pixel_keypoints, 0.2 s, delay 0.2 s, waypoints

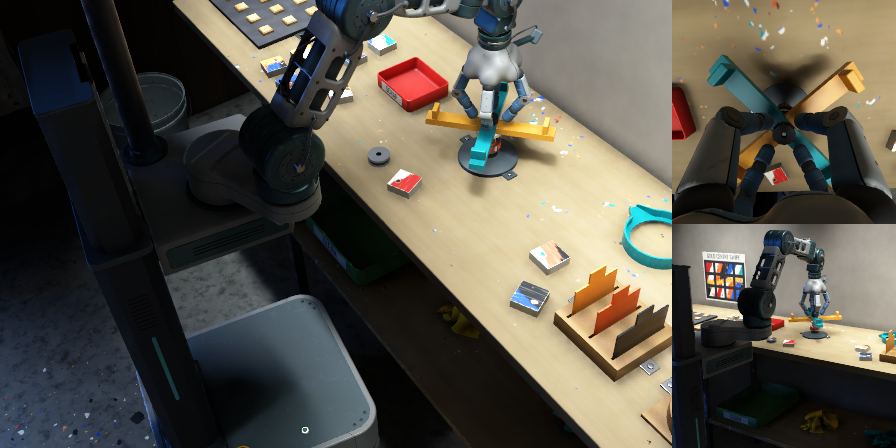R 296 -215 1612, 9 69 71, -27 71 -65, 45, tips 0 -32 158, 32 0 157, 0 32 157, -32 0 157. Base. Camera 1961, -9 -70 -71

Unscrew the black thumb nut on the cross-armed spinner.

R655263506656323507648357505t500499500i501500500m500501500r499500500 B500500500
